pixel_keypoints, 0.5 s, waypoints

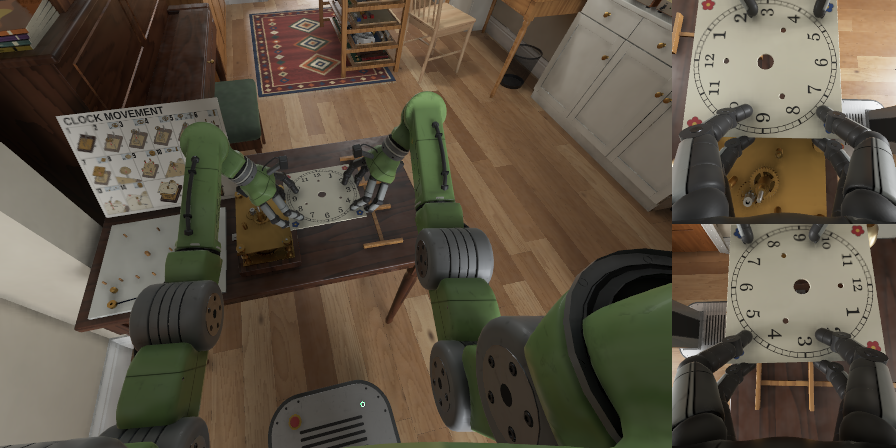R 50 -76 756, -50 58 64, -21 -80 56, 69, tips 18 -42 146, 18 43 146, -18 43 147, -18 -42 146. L -113 -45 736, 51 40 76, 21 80 -56, 70, tips 19 43 147, 18 -43 146, -18 -43 147, -18 43 147. Base. Camera 748, 0 -56 -83

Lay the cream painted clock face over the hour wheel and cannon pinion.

R543405497521477494511435499t500500501i500501500m500500500r500499501 L424435496459491500455452494t500501500i500501500m500500500r500499499 B500500500
